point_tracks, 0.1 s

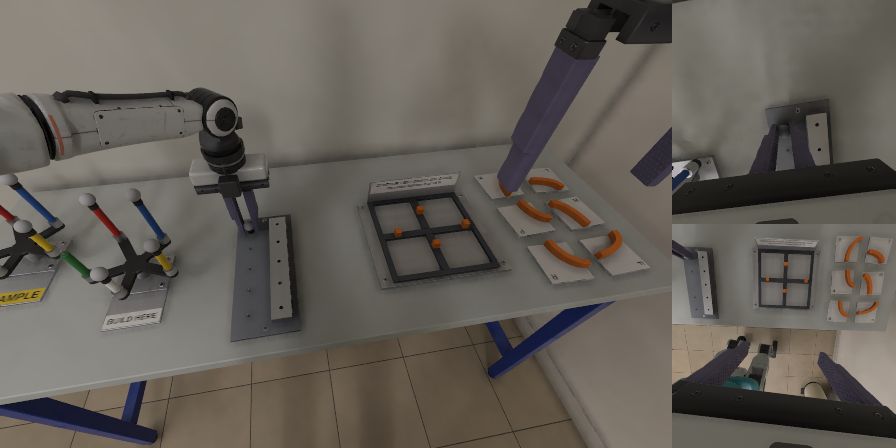R 237 -50 285, 0 66 75, 100 -4 4, 128. L -189 2 646, 0 66 75, 99 -12 10, 21. Base. Camera 515, 0 -66 -75
0: (695.5, 26.5, 0.195)
1: (506.2, 173.7, 0.283)
2: (655.2, 168.2, 0.288)
10: (233.6, 181.5, 0.556)
11: (257.4, 222.6, 0.648)
12: (238.4, 224.8, 0.644)
base: (0.000, 0.000, 0.000)

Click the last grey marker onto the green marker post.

10: (233.4, 180.7, 0.554)
11: (252.4, 222.6, 0.645)
12: (243.0, 223.7, 0.643)
